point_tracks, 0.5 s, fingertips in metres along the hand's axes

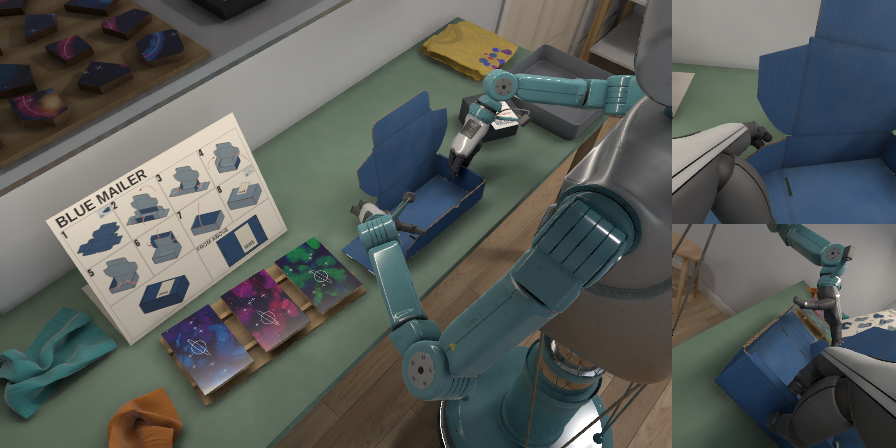R 299 -127 1436, -4 66 75, -73 50 -48, 0, tips 16 41 123, 16 61 124, 7 45 63. L 134 -11 1328, 62 9 78, 72 34 -61, 96, tips 14 36 106, 21 -129 107, 4 -130 108. Base. Camera 1856, 1 -63 -77
0: (468.9, 132.3, 1.346)
1: (461.0, 168.8, 1.441)
2: (455.8, 172.6, 1.431)
3 thumb: (0.016, 0.041, 0.123)
4 index: (0.016, 0.061, 0.124)
5 middle: (0.007, 0.045, 0.063)
10: (363.3, 212.9, 1.235)
11: (415.3, 227.1, 1.293)
12: (375.0, 209.7, 1.364)
13 thumb: (0.014, 0.036, 0.106)
14 index: (0.021, -0.129, 0.107)
15 middle: (0.004, -0.130, 0.108)
base: (0.000, 0.000, 0.000)

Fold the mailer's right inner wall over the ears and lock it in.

0: (473.0, 129.1, 1.353)
1: (461.3, 168.2, 1.441)
2: (456.4, 171.3, 1.430)
3 thumb: (0.015, 0.045, 0.122)
4 index: (0.017, 0.057, 0.123)
10: (362.7, 213.0, 1.234)
11: (414.6, 227.5, 1.292)
12: (374.4, 209.9, 1.363)
13 thumb: (0.014, 0.037, 0.106)
14 index: (0.021, -0.130, 0.106)
